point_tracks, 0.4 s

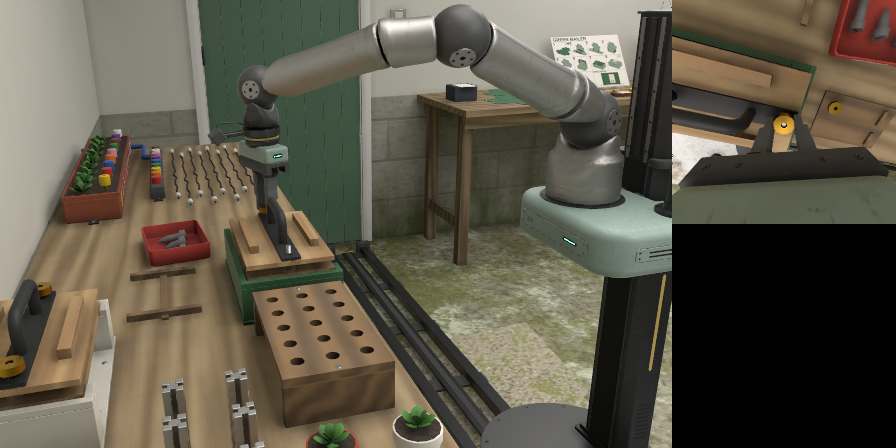R -133 -35 1225, 3 94 33, -56 -25 79, 27. Camera 486, -3 -94 -33
0: (261.5, 142.7, 1.185)
1: (271.6, 207.4, 1.206)
2: (259.9, 201.7, 1.243)

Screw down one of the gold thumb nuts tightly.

0: (261.6, 142.5, 1.185)
1: (273.1, 208.0, 1.201)
2: (258.6, 200.8, 1.248)
